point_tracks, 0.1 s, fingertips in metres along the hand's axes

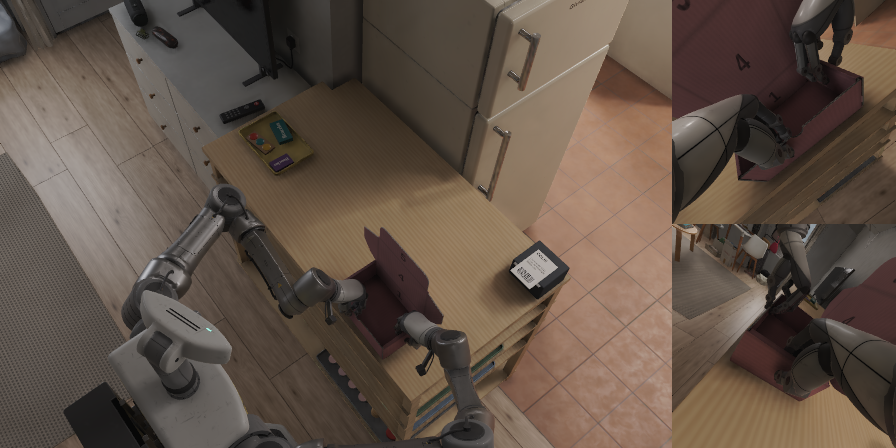R 192 311 1802, -8 41 91, -57 -76 30, 3, tips 18 43 131, 25 62 135, 6 62 134, -11 47 61. L 45 244 1838, -1 57 82, -89 38 -27, 0, tips 17 -43 134, 27 -56 135, 6 -54 134, -11 -47 60. Base. Camera 2549, -2 -55 -84
0: (413.1, 324.5, 1.693)
1: (407.4, 339.8, 1.798)
2: (402.4, 333.0, 1.805)
3 thumb: (0.018, 0.043, 0.131)
4 index: (0.025, 0.062, 0.135)
5 middle: (0.006, 0.062, 0.134)
6 ring: (-0.011, 0.047, 0.061)
10: (352.5, 289.2, 1.739)
11: (347.8, 311.6, 1.835)
12: (354.1, 308.6, 1.840)
13 thumb: (0.017, -0.043, 0.134)
14 index: (0.027, -0.056, 0.135)
15 middle: (0.006, -0.054, 0.134)
16 ring: (-0.011, -0.047, 0.060)
base: (0.000, 0.000, 0.000)

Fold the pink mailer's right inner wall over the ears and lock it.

0: (418.0, 330.7, 1.690)
1: (407.5, 339.7, 1.801)
2: (403.3, 333.6, 1.804)
3 thumb: (0.012, 0.077, 0.113)
4 index: (0.022, 0.044, 0.126)
5 middle: (0.006, 0.045, 0.125)
10: (352.5, 290.7, 1.749)
11: (347.4, 313.0, 1.844)
12: (353.7, 310.1, 1.850)
13 thumb: (0.023, -0.085, 0.110)
14 index: (0.020, -0.037, 0.125)
15 middle: (0.005, -0.036, 0.123)
